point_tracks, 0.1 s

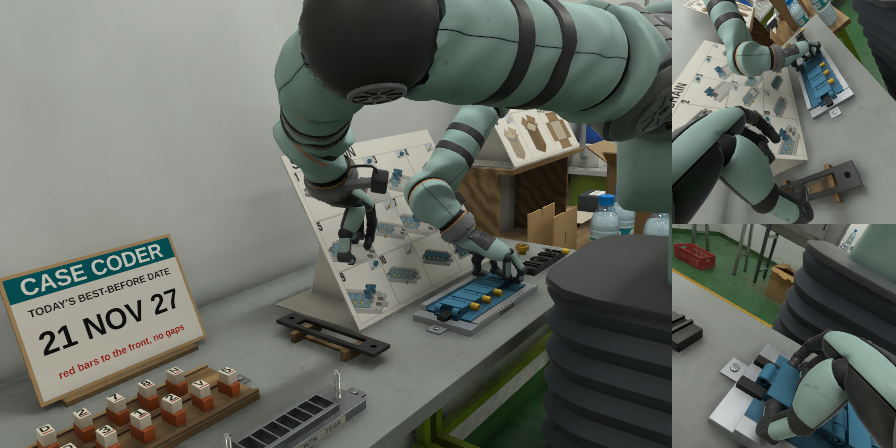R 292 103 1060, 29 82 49, 74 12 -66, 24, tips 14 14 91, 13 64 91, 6 38 53. L 31 45 796, 5 97 26, -37 25 -89, 33, tips 13 -8 92, 13 -71 92, 5 -37 62. Base. Camera 395, -5 -97 -25
0: (488.2, 225.4, 1.002)
1: (488.4, 278.5, 1.075)
2: (511.3, 283.2, 1.046)
3: (0.014, 0.014, 0.091)
4: (0.013, 0.064, 0.091)
5: (0.006, 0.038, 0.053)
10: (355.2, 167.5, 0.765)
11: (351.6, 262.9, 0.772)
12: (365.1, 250.7, 0.819)
13: (0.013, -0.008, 0.092)
14: (0.013, -0.071, 0.092)
15: (0.005, -0.037, 0.062)
base: (0.000, 0.000, 0.000)

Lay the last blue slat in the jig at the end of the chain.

0: (487.9, 226.0, 1.003)
1: (491.8, 279.8, 1.071)
2: (506.9, 282.9, 1.052)
3: (0.014, 0.021, 0.090)
4: (0.014, 0.057, 0.089)
10: (355.1, 167.5, 0.765)
11: (351.6, 262.9, 0.772)
12: (365.1, 250.6, 0.820)
13: (0.013, -0.008, 0.093)
